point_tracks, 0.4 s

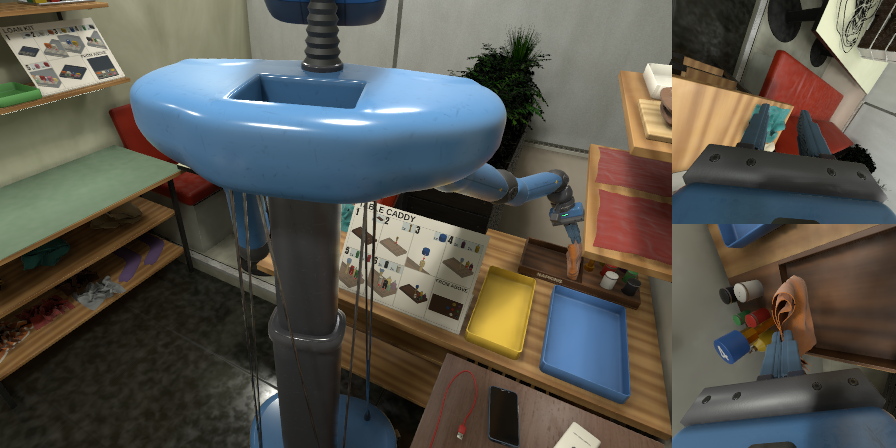R 812 51 1348, 45 86 24, -73 20 66, 3. L -212 -179 1453, 10 31 94, 16 -94 30, 40. Base. Camera 915, 2 -83 -56
0: (563.9, 207.3, 1.319)
1: (578.8, 237.5, 1.340)
2: (571.2, 238.7, 1.355)
10: (268.3, 158.8, 1.340)
11: (278.5, 166.7, 1.462)
12: (275.1, 181.6, 1.444)
base: (0.000, 0.000, 0.000)

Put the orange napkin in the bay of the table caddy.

0: (554.0, 209.6, 1.340)
1: (568.8, 239.0, 1.362)
2: (562.4, 240.1, 1.375)
10: (268.2, 158.8, 1.340)
11: (278.4, 166.7, 1.462)
12: (275.1, 181.6, 1.444)
